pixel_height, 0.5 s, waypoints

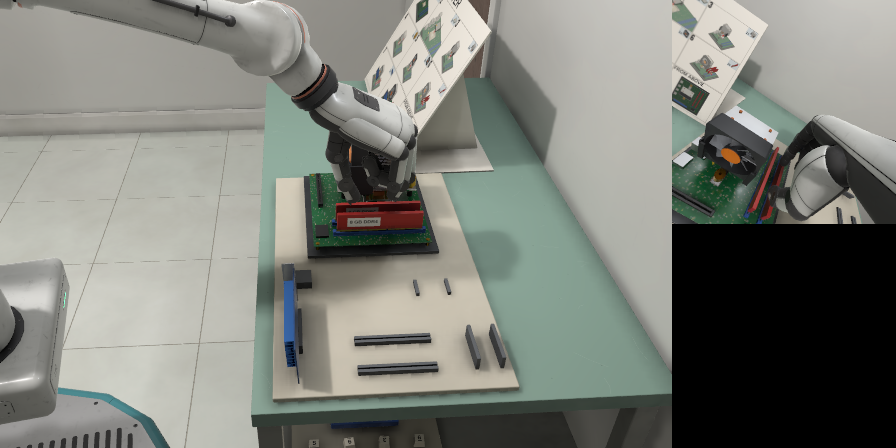R 57 544 844, 3 100 7, 100 -3 6, 22, tips 21 36 176, 22 97 178, 9 62 106, -14 57 94, -30 55 85. Base. Camera 644, 0 58 81, 100 0 0

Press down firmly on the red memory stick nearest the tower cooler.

R378187094501500501499t500500500i499500500m500500500r500500500l500500499 B500500500
